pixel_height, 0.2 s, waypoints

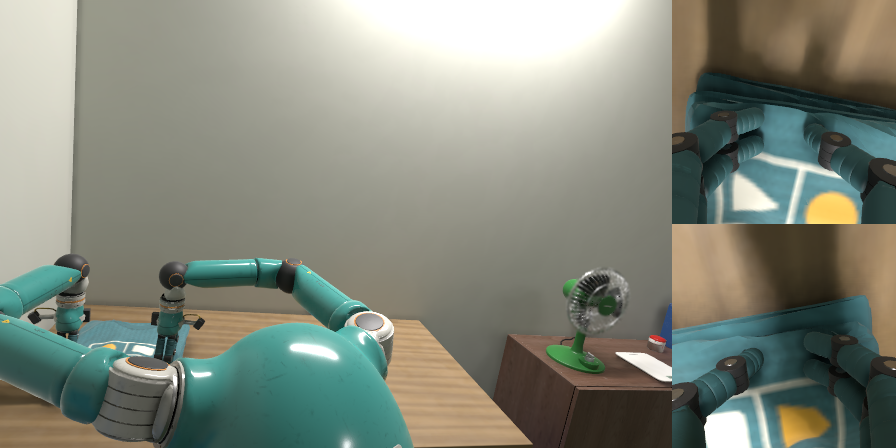R -351 606 1014, 0 100 0, 10 0 -99, 30, tips 0 -24 146, 12 23 146, -12 22 147. L -574 606 969, 0 100 0, -36 0 93, 29, tips 0 24 146, 12 -23 147, -12 -23 146. Base. Camera 669, 3 18 98, 99 -14 0

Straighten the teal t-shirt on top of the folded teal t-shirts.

R166364056500500499505t500497500i500504501m500506501 L068362056500500500504t500503500i500496501m500496502
